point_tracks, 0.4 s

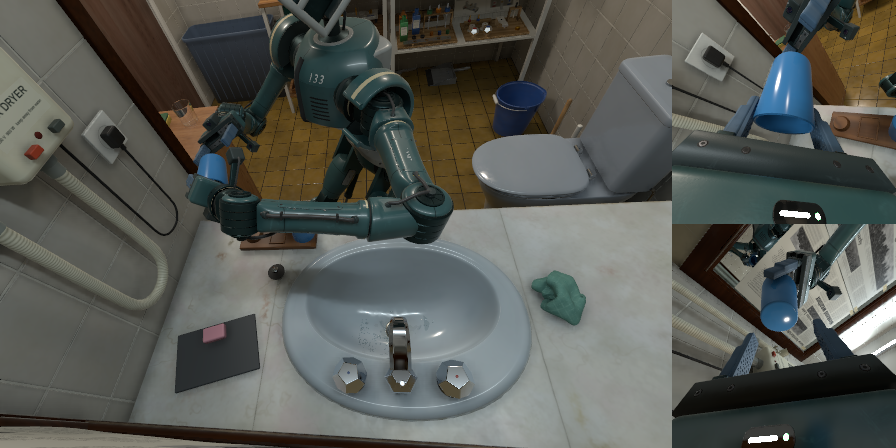R -279 -165 712, 4 65 -76, 83 -45 -34, 78. L -266 -78 665, -55 -30 78, 73 29 62, 67. Base. Camera 787, -15 -56 -81
0: (223.6, 127.8, 0.804)
1: (196.7, 161.3, 0.729)
2: (226.9, 138.4, 0.696)
10: (224.5, 199.9, 0.571)
11: (228.2, 193.2, 0.692)
12: (187.8, 178.1, 0.637)
base: (0.000, 0.000, 0.000)

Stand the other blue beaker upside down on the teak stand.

0: (222.6, 141.3, 0.779)
1: (194.9, 176.8, 0.703)
2: (226.2, 153.3, 0.671)
10: (224.5, 199.9, 0.571)
11: (227.7, 192.9, 0.691)
12: (188.3, 178.3, 0.638)
